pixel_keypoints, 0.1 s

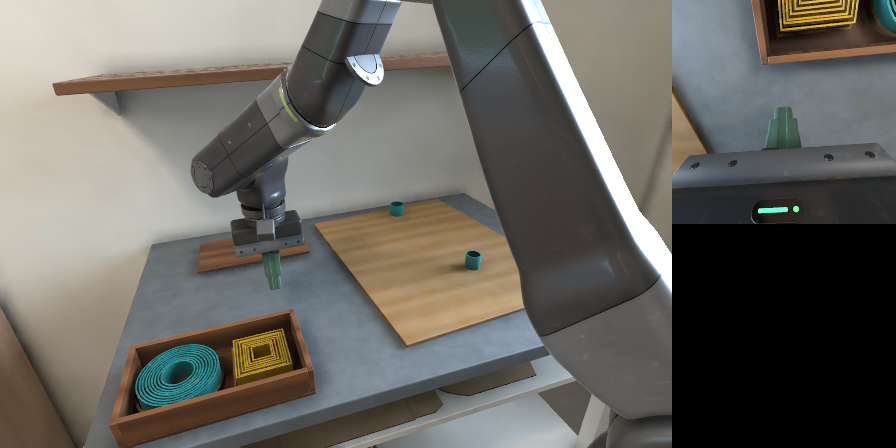R -108 101 665, 5 89 44, -95 17 -24, 0. Base. Camera 437, -5 -90 -42

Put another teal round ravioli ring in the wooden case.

R451475561462560558452563559
